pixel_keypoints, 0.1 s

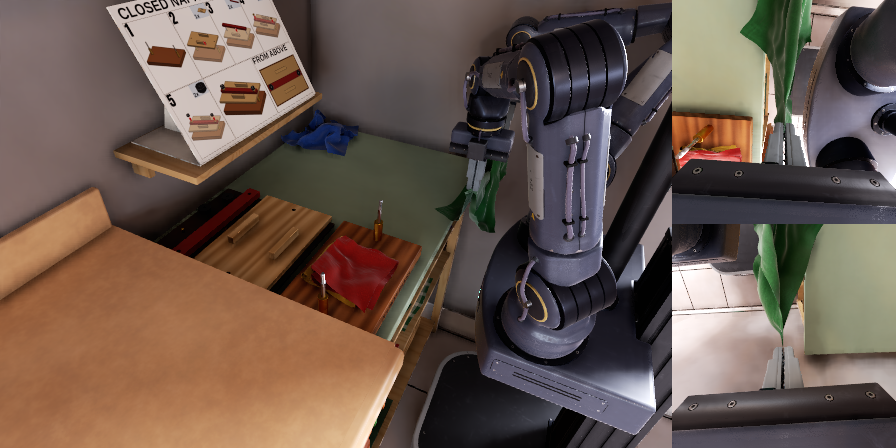R 440 -260 1161, 6 76 65, -90 -25 37, 1. L 286 -84 928, 3 80 60, 89 26 -39, 2. Base. Camera 680, 1 -79 -61

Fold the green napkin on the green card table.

R668294519662360519657359516 L634373520630451520622449517 B500500500
